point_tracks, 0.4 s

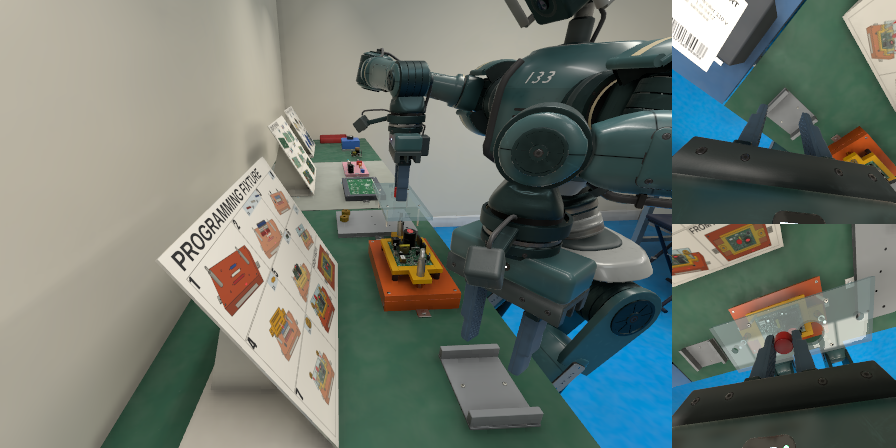R 131 -64 648, 1 91 41, 6 -41 91, 23. L 168 127 339, 2 91 40, -54 -33 77, 45. Base. Camera 400, -2 -91 -41
0: (404.0, 130.7, 0.599)
1: (400.8, 195.0, 0.628)
2: (398.2, 188.2, 0.667)
10: (516.8, 242.0, 0.291)
11: (466.5, 324.7, 0.364)
12: (523.3, 362.6, 0.314)
base: (0.000, 0.000, 0.000)

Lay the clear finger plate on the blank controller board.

0: (418.2, 156.2, 0.592)
1: (413.7, 217.6, 0.632)
2: (411.9, 213.8, 0.650)
10: (516.7, 242.1, 0.290)
11: (466.5, 324.7, 0.364)
12: (523.3, 362.6, 0.314)
